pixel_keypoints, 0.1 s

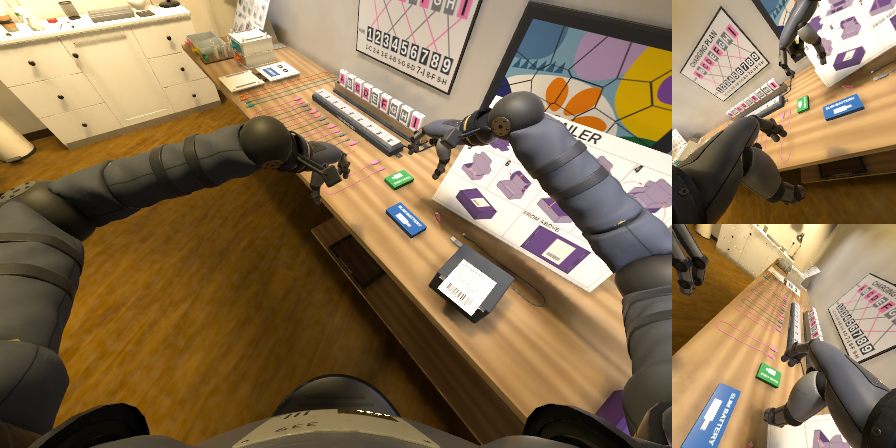R 217 -152 614, -6 50 87, -44 -79 43, 75, tips 15 2 124, 23 92 125, 6 92 125, -10 40 66, -21 39 59. L -13 -85 562, 6 50 86, -59 71 -37, 79, tips 16 0 124, 24 -94 126, 6 -94 125, -10 -40 66, -21 -39 60. Base. Head 0 52. Camera 1362, 0 -62 -79

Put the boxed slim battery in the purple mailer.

R599344565595424549570386553t500499500i500501500m500500500r500500500l500500500 L515387547501465539527430532t500499500i500499500m500500500r500500500l500500500 B500500500 E499500
